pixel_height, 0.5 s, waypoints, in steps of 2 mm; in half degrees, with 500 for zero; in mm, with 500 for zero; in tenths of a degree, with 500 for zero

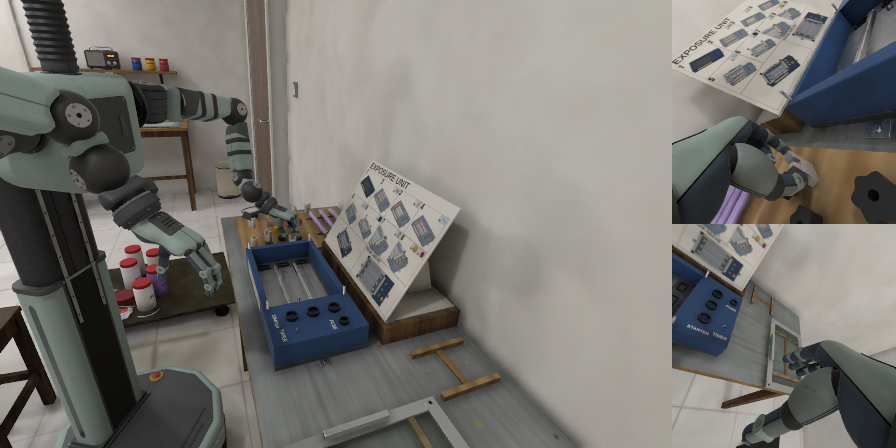R -223 317 465, 0 100 0, 99 0 -16, 81, tips 13 -8 104, 18 87 105, 3 87 105, -11 87 102. L -128 532 1051, 31 95 -9, -91 32 25, 14, tips 12 -21 105, 13 -58 105, 6 -37 62, -8 -33 55. Base. Camera 1376, 2 42 91, 100 -4 0

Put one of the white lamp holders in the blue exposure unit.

R188278529500500500500t500500500i500500500m500501500r500500500 L292233426500500500486t501486497i502512497m500500495r500500496 B500500500
